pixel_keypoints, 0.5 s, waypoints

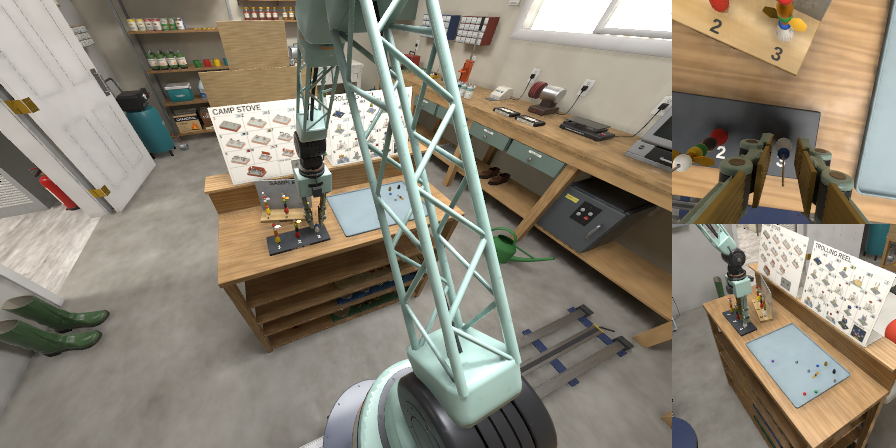R -84 -12 941, 0 71 70, 94 -24 25, 28. Camera 1583, 0 -71 -70

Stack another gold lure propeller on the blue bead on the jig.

R478426420476467429485464426
